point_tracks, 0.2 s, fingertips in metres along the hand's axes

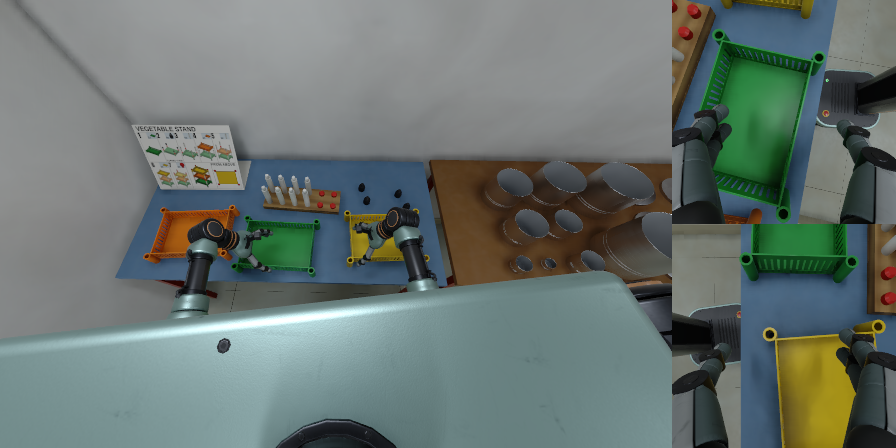R 84 78 826, -44 38 81, 0 -91 42, 120, tips 0 -69 146, 12 68 146, -12 68 146. L -249 99 816, 47 31 83, 14 90 -41, 120, tips 0 69 145, 12 -68 147, -12 -68 147. Base. Camera 933, 0 -45 -89
0: (377.2, 233.0, 0.728)
1: (358.7, 262.7, 0.797)
2: (357.0, 226.7, 0.855)
3 thumb: (0.000, -0.069, 0.146)
4 index: (0.012, 0.068, 0.146)
5 middle: (-0.012, 0.068, 0.146)
10: (239.6, 242.3, 0.717)
11: (267.0, 269.0, 0.787)
12: (266.6, 232.5, 0.845)
13 thumb: (0.000, 0.069, 0.145)
14 index: (0.012, -0.068, 0.147)
15 middle: (-0.012, -0.068, 0.147)
base: (0.000, 0.000, 0.000)

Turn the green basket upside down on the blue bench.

0: (377.5, 233.2, 0.728)
1: (359.0, 262.9, 0.796)
2: (357.2, 226.8, 0.855)
4 index: (0.012, 0.068, 0.147)
5 middle: (-0.012, 0.068, 0.147)
10: (239.7, 242.4, 0.716)
11: (267.1, 269.1, 0.786)
12: (266.7, 232.6, 0.844)
13 thumb: (0.000, 0.070, 0.145)
base: (0.001, 0.003, -0.002)
